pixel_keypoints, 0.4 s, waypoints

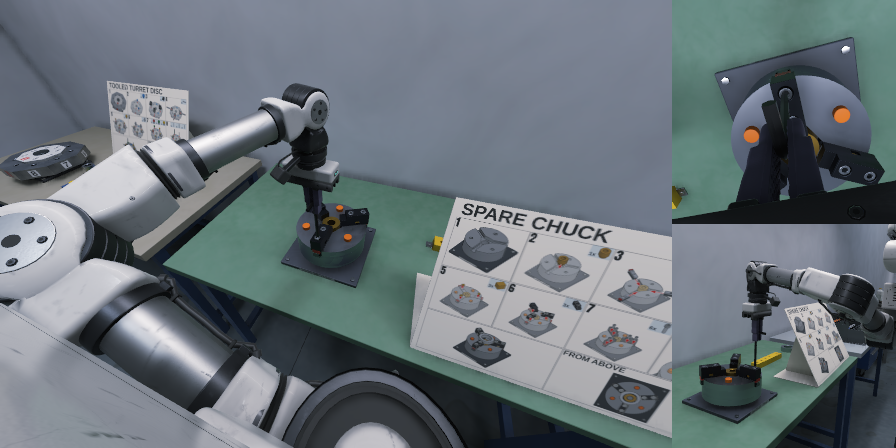R -52 -40 542, 0 72 69, -93 -26 27, 8. Base. Camera 614, 0 -72 -70

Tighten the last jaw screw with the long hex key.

R476405500483471515475476486 B501500500
